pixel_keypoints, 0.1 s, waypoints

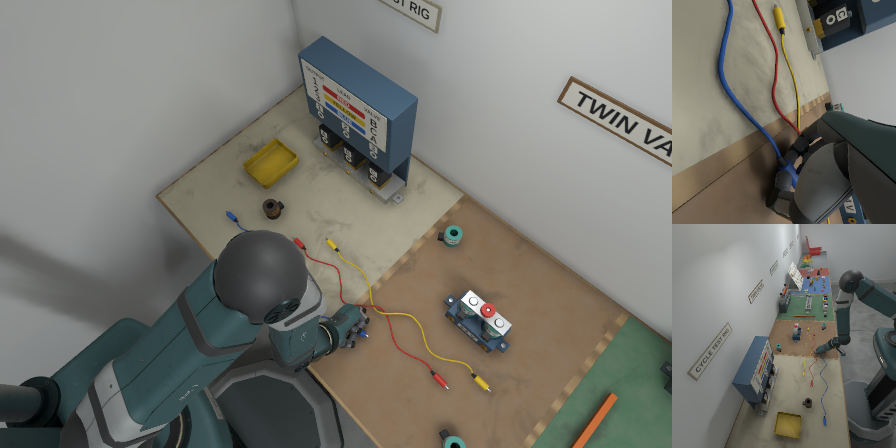R 55 254 941, 44 57 70, 48 -81 35, 0, tips 17 37 103, 19 59 104, 6 43 70. Camera 1803, -8 -44 -89

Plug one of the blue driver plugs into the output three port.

R500631501521669501525657501t503517490i504482490m500500497
